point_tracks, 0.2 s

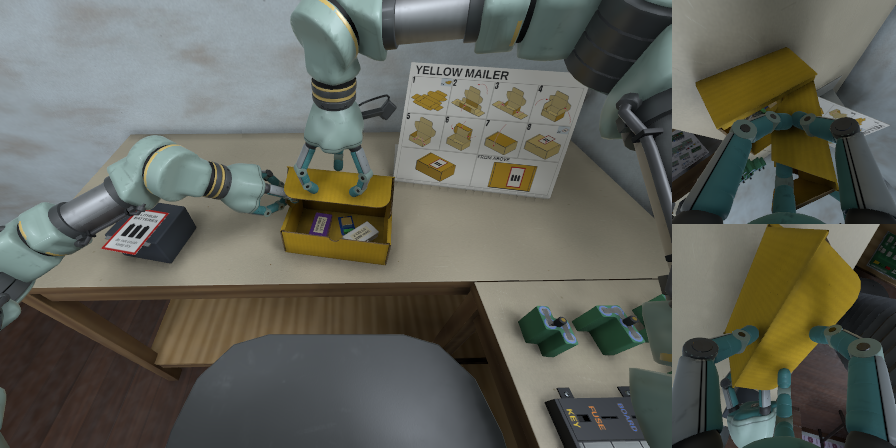R -1 -80 501, 1 61 79, -13 79 -60, 66, tips 0 -41 147, 35 21 146, -35 21 147. L -100 -53 586, 62 12 77, -34 -85 40, 8, tips 0 18 145, 5 5 143, -9 -5 148. Base. Head 0 48. Camera 516, 0 -67 -75
0: (333.5, 118.3, 0.406)
1: (337.4, 163.2, 0.526)
2: (331.2, 195.9, 0.475)
3: (0.000, -0.041, 0.147)
4: (0.035, 0.021, 0.146)
5: (-0.035, 0.021, 0.147)
10: (236.9, 185.7, 0.494)
11: (286.0, 192.9, 0.592)
12: (289.5, 203.6, 0.581)
13: (0.000, 0.018, 0.145)
14: (0.005, 0.005, 0.143)
15: (-0.009, -0.005, 0.148)
base: (0.000, 0.000, 0.000)
head: (0.001, 0.839)

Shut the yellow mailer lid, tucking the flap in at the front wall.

0: (333.7, 118.6, 0.406)
1: (337.4, 163.3, 0.527)
2: (331.3, 196.0, 0.475)
5: (-0.036, 0.021, 0.147)
10: (237.2, 185.9, 0.494)
11: (286.8, 194.6, 0.591)
12: (289.3, 202.3, 0.583)
13: (0.000, 0.017, 0.144)
14: (0.001, -0.001, 0.143)
15: (0.000, 0.000, 0.143)
head: (-0.001, 0.838)
